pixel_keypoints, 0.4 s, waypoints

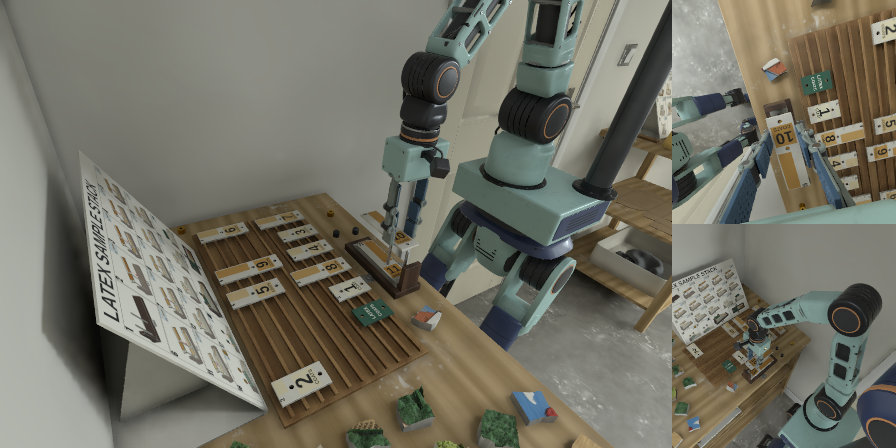R 124 11 733, -7 84 54, -85 23 -47, 41. Base. Camera 533, 7 -83 -55

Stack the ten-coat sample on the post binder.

R574435517574513513554523519 B500500500
